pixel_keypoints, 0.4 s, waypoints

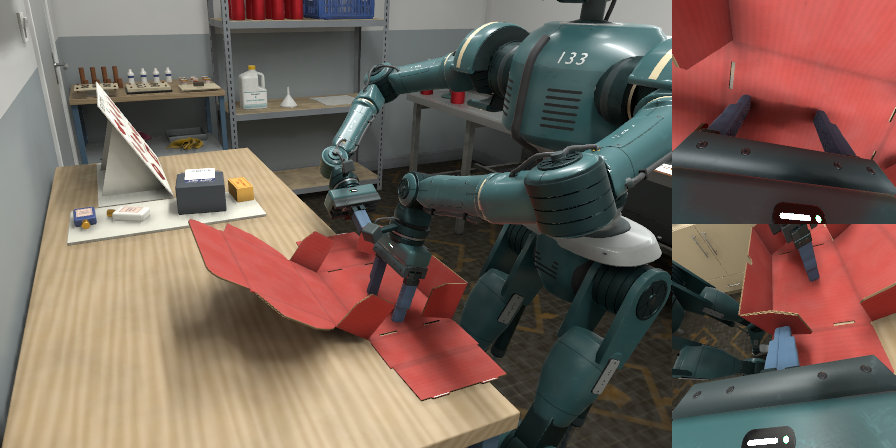R 71 27 1113, 37 80 -47, -89 17 -41, 0. L 89 138 938, -26 92 29, -38 -37 85, 88. Base. Camera 517, 1 -92 -40

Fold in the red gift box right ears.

R522473453556537460548541457 L568530502534597505564645501 B500500500
